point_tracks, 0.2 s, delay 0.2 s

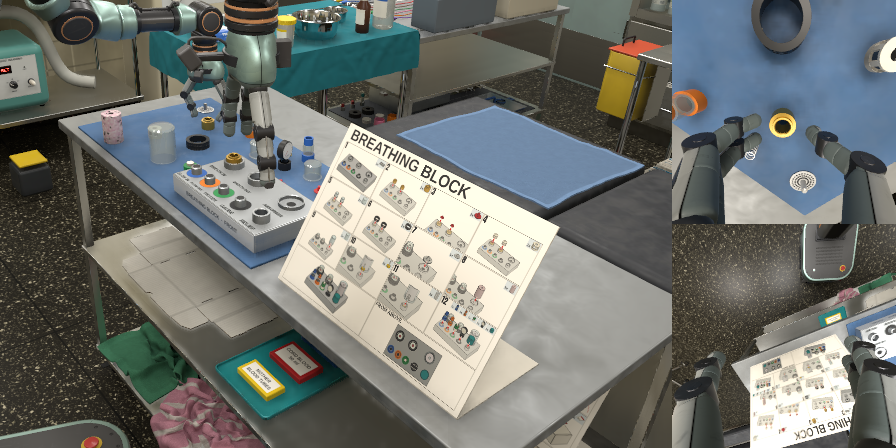R -103 -93 877, -6 86 51, -34 -50 80, 126, tips 0 -75 146, 12 74 147, -12 74 147. L -322 -278 1789, -6 86 51, -99 -12 8, 48, tips 0 33 146, 12 -33 147, -12 -33 146. Base. Camera 736, 6 -86 -51
0: (250.4, 50.8, 0.816)
1: (266.1, 173.3, 0.818)
2: (237.0, 124.0, 0.935)
3: (0.000, -0.075, 0.146)
4: (0.012, 0.074, 0.147)
5: (-0.012, 0.074, 0.147)
10: (204.6, 64.8, 1.728)
11: (192.8, 110.1, 1.792)
12: (219.5, 113.0, 1.786)
13: (0.000, 0.033, 0.146)
14: (0.012, -0.033, 0.147)
15: (-0.012, -0.033, 0.146)
base: (0.000, 0.000, 0.000)

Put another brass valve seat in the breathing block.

0: (250.8, 50.9, 0.816)
1: (266.4, 173.4, 0.819)
2: (237.2, 124.1, 0.935)
10: (204.7, 71.8, 1.736)
11: (196.5, 116.8, 1.800)
12: (216.4, 118.9, 1.796)
13: (0.000, 0.023, 0.146)
14: (0.012, -0.024, 0.147)
15: (-0.012, -0.025, 0.146)
